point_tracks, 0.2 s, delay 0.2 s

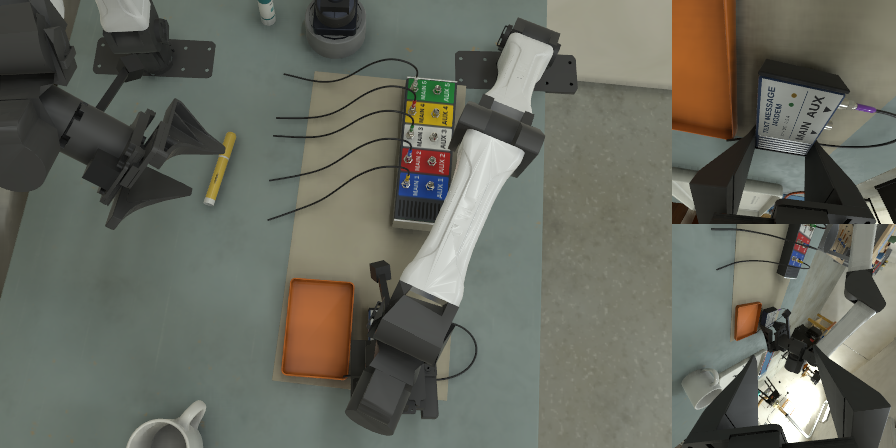R -160 -66 737, 78 44 44, 62 -60 -50, 73. L 75 196 893, 0 53 85, 100 2 -1, 60. Camera 929, -1 -29 -96
0: (100.9, 113.3, 0.685)
1: (178.5, 191.4, 0.761)
2: (219.0, 139.9, 0.714)
10: (394.8, 328.6, 0.791)
11: (416.5, 361.9, 0.893)
12: (360.1, 360.8, 0.894)

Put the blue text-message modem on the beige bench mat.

0: (101.0, 113.4, 0.685)
1: (178.6, 191.5, 0.760)
2: (219.2, 139.9, 0.714)
10: (395.0, 328.2, 0.792)
11: (421.9, 361.7, 0.894)
12: (355.1, 360.6, 0.895)
